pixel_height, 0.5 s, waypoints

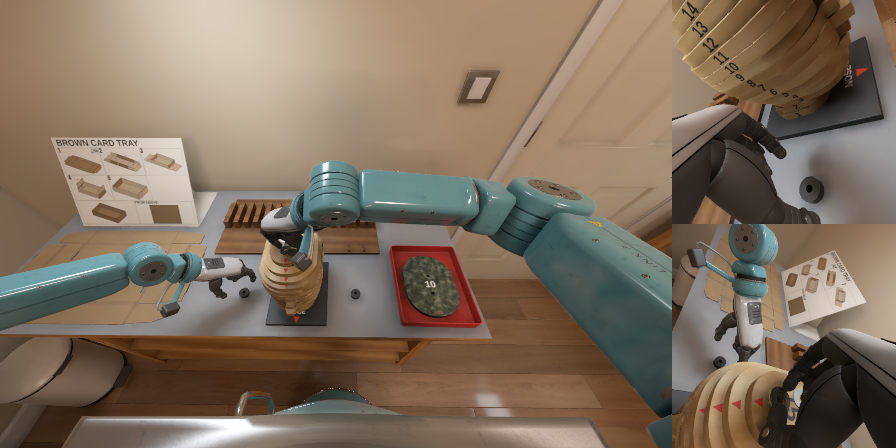R -103 391 268, -2 100 1, -86 -2 51, 9, tips 18 31 106, 18 64 107, 6 45 64. L -264 565 273, 0 100 0, -82 0 -58, 43, tips 15 -7 125, 15 -86 126, 6 -43 75. Base. Head 0 49. Camera 622, 0 75 66, 100 0 0

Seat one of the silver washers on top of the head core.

R287253221500500500491t500503499i500497499m500500500 L237285057500500500499t500500500i500500500m500500500 B500500500
